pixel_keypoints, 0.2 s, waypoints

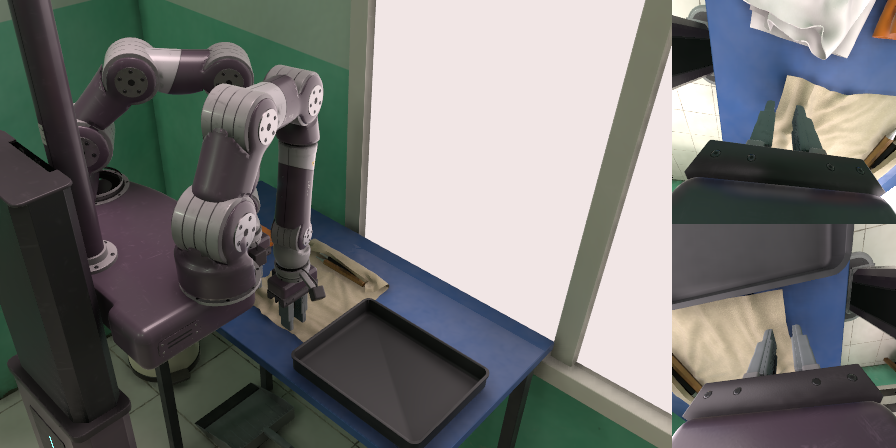R -88 196 1453, -2 81 58, -69 41 -60, 25. L -189 134 1541, -1 82 58, 68 -42 60, 27. Base. Camera 1041, 1 -82 -58

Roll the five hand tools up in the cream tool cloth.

R456573500465632500449647500 L410524500421582500405597500 B500500500
